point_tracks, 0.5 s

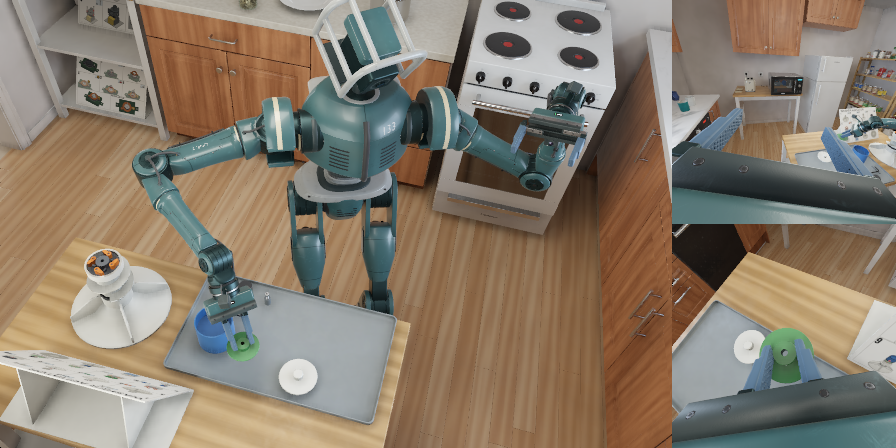R -221 278 1357, 26 94 22, -89 32 -32, 31. L 444 -152 1234, -49 69 -53, -86 -28 42, 110. Base. Camera 1394, 4 -65 -76
0: (226.1, 294.2, 1.331)
1: (251.3, 336.6, 1.366)
2: (231.0, 344.9, 1.349)
10: (557.6, 118.7, 1.298)
11: (511.8, 145.2, 1.261)
12: (573.2, 159.3, 1.206)
base: (0.000, 0.000, 0.000)

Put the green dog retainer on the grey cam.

0: (226.0, 294.2, 1.331)
1: (249.6, 337.3, 1.364)
2: (232.8, 344.1, 1.351)
10: (557.5, 118.6, 1.297)
11: (511.6, 145.1, 1.261)
12: (573.1, 159.1, 1.206)
base: (-0.012, -0.022, -0.263)
